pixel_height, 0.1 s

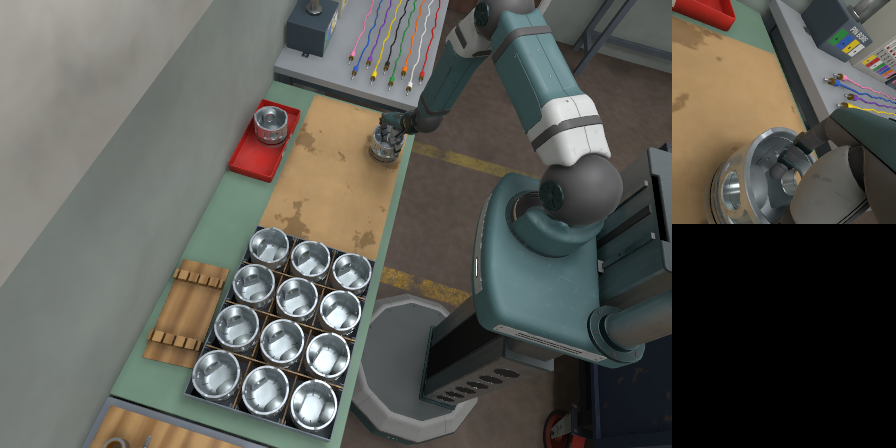R 287 988 878, 7 100 0, -38 3 92, 81, tips 15 -1 124, 21 65 126, 5 125 121. Base. Camera 1069, 11 86 50, 99 -12 0

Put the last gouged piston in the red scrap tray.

R388141077500500500501t500500500i500500500m500500500
